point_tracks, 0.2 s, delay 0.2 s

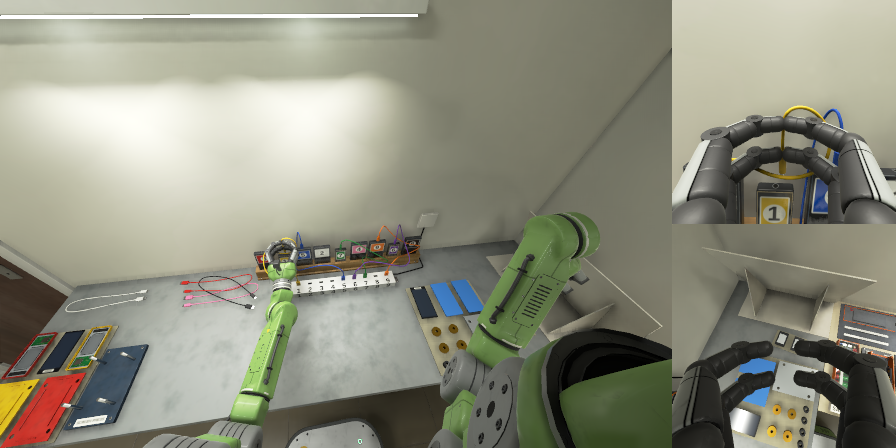R 532 116 567, 59 38 72, 40 63 -66, 20, tips 19 -18 131, 18 18 131, -18 18 130, -18 -18 131. L -195 70 821, -13 -80 58, 99 -10 7, 0, tips 19 5 131, 18 -6 132, -18 -9 130, -18 6 131. Base. Camera 809, 0 -72 -69
0: (549.5, 256.0, 0.481)
1: (537.0, 262.9, 0.581)
2: (553.2, 275.0, 0.554)
3: (0.019, -0.018, 0.131)
4: (0.018, 0.018, 0.131)
5: (-0.018, 0.018, 0.130)
6: (-0.018, -0.018, 0.131)
10: (281.3, 272.8, 0.751)
11: (284.4, 241.9, 0.821)
12: (278.9, 242.5, 0.820)
13: (0.019, 0.005, 0.131)
14: (0.018, -0.006, 0.132)
15: (-0.018, -0.009, 0.130)
16: (-0.018, 0.006, 0.131)
base: (0.000, 0.000, 0.000)

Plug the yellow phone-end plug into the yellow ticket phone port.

0: (549.4, 255.9, 0.482)
1: (536.9, 262.8, 0.581)
2: (553.1, 274.9, 0.555)
4: (0.018, 0.019, 0.130)
5: (-0.018, 0.017, 0.130)
6: (-0.018, -0.017, 0.130)
10: (280.6, 272.6, 0.752)
11: (283.9, 241.8, 0.822)
12: (278.4, 242.4, 0.821)
13: (0.019, -0.008, 0.121)
14: (0.018, 0.014, 0.116)
15: (-0.018, 0.009, 0.118)
16: (-0.018, -0.013, 0.117)
